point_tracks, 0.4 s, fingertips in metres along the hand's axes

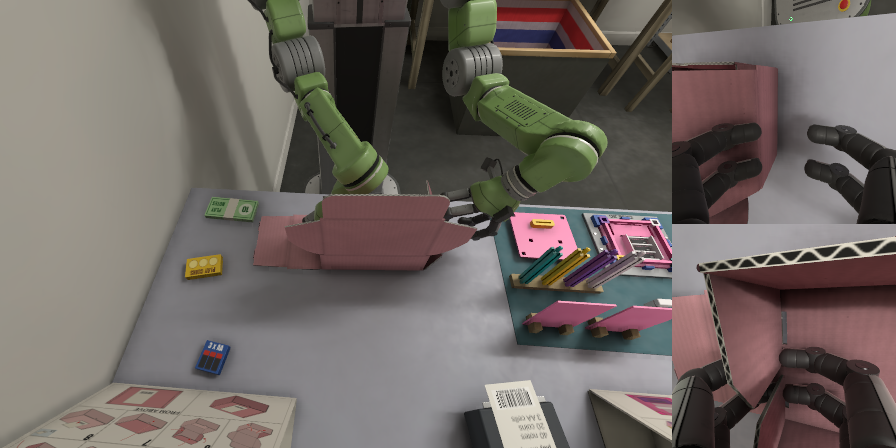R -28 41 759, -27 53 80, 96 17 22, 0, tips 18 -12 131, 18 4 129, -18 6 129, -18 -9 132. L 246 5 698, -48 47 74, 88 28 39, 39, tips 18 27 130, 18 -28 131, -18 -28 130, -18 28 130. Base. Camera 661, -1 -55 -84
0: (337.6, 211.7, 0.663)
1: (319.0, 240.0, 0.757)
2: (327.3, 241.4, 0.761)
3 thumb: (0.018, -0.012, 0.131)
4 index: (0.018, 0.004, 0.129)
5 middle: (-0.018, 0.006, 0.129)
6 ring: (-0.018, -0.009, 0.132)
10: (497.4, 195.5, 0.610)
11: (459.7, 229.1, 0.710)
12: (439.4, 221.4, 0.687)
13 thumb: (0.018, 0.027, 0.130)
14 index: (0.018, -0.028, 0.131)
15 middle: (-0.018, -0.028, 0.130)
16 ring: (-0.018, 0.028, 0.130)
base: (0.000, 0.000, 0.000)

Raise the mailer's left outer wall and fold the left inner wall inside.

0: (337.9, 214.9, 0.675)
1: (317.9, 241.4, 0.769)
2: (326.1, 242.8, 0.774)
3 thumb: (0.018, -0.002, 0.125)
4 index: (0.018, -0.008, 0.121)
5 middle: (-0.018, -0.007, 0.121)
6 ring: (-0.018, 0.008, 0.121)
10: (482.0, 196.3, 0.611)
11: (446.4, 229.7, 0.711)
12: (425.9, 222.1, 0.688)
14 index: (0.018, -0.028, 0.130)
15 middle: (-0.018, -0.028, 0.131)
